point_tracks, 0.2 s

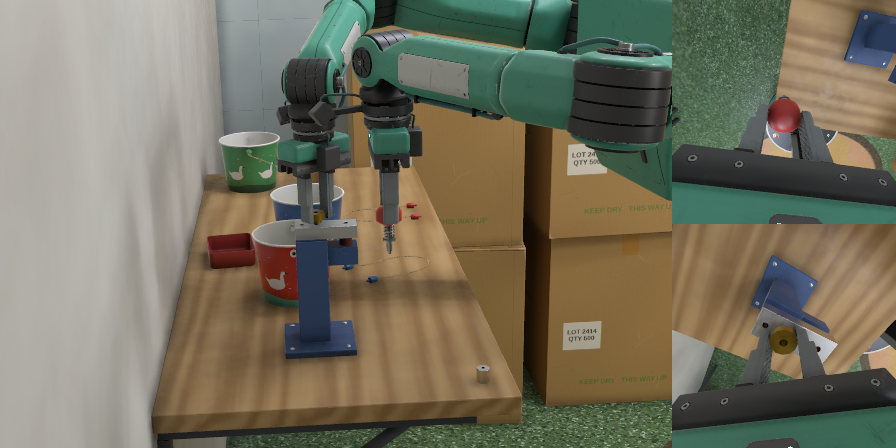R -30 -18 1693, 3 95 30, 76 -22 62, 28. L 73 -20 1472, 4 95 32, -5 -31 95, 34. Base. Camera 734, -3 -95 -31
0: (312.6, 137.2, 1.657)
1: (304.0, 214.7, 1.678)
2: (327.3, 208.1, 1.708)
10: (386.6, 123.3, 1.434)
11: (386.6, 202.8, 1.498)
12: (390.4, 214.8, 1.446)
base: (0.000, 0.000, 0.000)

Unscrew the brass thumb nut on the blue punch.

0: (311.7, 137.2, 1.660)
1: (312.0, 212.9, 1.689)
2: (316.9, 209.1, 1.707)
10: (386.3, 122.9, 1.435)
11: (386.7, 203.5, 1.494)
12: (389.7, 213.3, 1.451)
